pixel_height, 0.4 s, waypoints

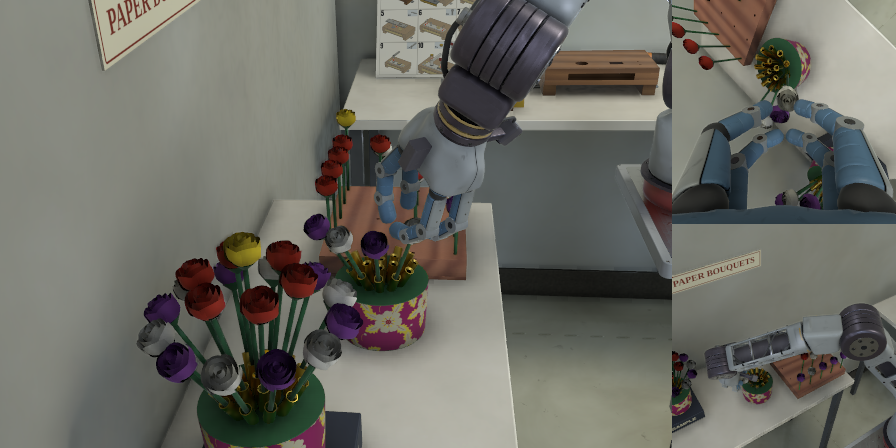R 60 392 752, -32 86 39, 45 51 -74, 23, tips 19 -20 146, 18 19 146, -18 9 143, -18 -9 143. Camera 575, -2 47 88, 100 5 0

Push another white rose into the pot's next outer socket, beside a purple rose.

R396204192500500500517t500492500i500509500m500518503r500481503
